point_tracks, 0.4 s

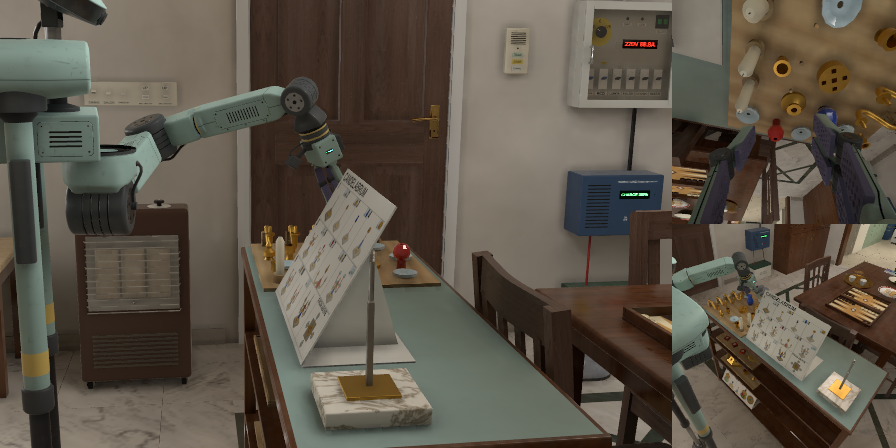R 11 -59 1875, 36 86 37, -44 -19 88, 60. Base. Camera 515, 2 -98 -21
0: (320.2, 148.3, 1.830)
1: (348.1, 199.4, 1.840)
2: (332.1, 193.4, 1.910)
base: (0.000, 0.000, 0.000)

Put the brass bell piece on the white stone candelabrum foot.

0: (342.6, 171.7, 1.884)
1: (372.0, 219.4, 1.899)
2: (354.2, 212.8, 1.968)
